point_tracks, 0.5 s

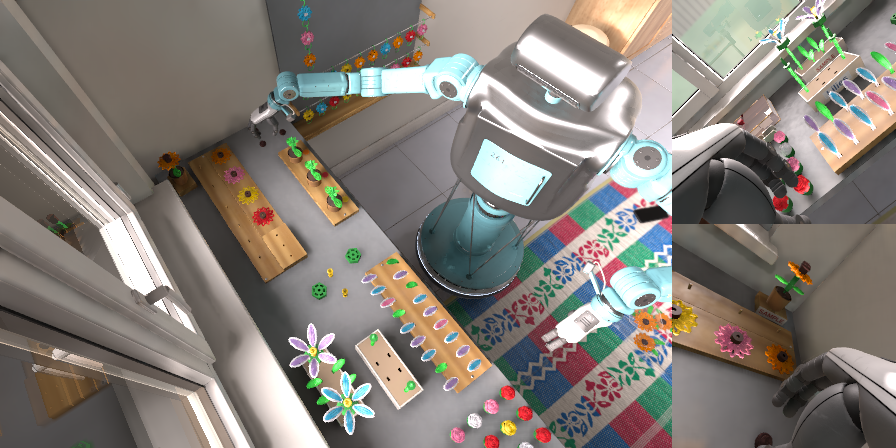R -247 -321 1477, 3 47 88, -100 9 -1, 39, tips 15 20 124, 24 74 125, 6 74 125. L 538 271 1019, 3 47 88, 79 -55 26, 28, tips 15 -25 124, 24 -68 126, 6 -68 125. Base. Camera 1248, -3 -47 -88
0: (258.6, 108.5, 1.371)
1: (273.5, 131.9, 1.477)
2: (257.0, 133.3, 1.477)
3: (0.015, 0.020, 0.124)
4: (0.024, 0.074, 0.125)
5: (0.006, 0.074, 0.125)
10: (578.4, 320.9, 0.913)
11: (561.0, 327.5, 1.025)
12: (548.3, 339.6, 1.013)
13: (0.015, -0.025, 0.124)
14: (0.024, -0.068, 0.126)
15: (0.006, -0.068, 0.125)
base: (0.000, 0.000, 0.000)

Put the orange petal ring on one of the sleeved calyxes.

0: (258.6, 108.6, 1.371)
1: (273.5, 131.9, 1.477)
2: (257.0, 133.4, 1.477)
5: (0.007, 0.074, 0.125)
10: (578.2, 320.9, 0.913)
11: (560.8, 327.5, 1.025)
12: (548.1, 339.6, 1.013)
13: (0.015, -0.025, 0.125)
base: (0.028, -0.025, 0.000)
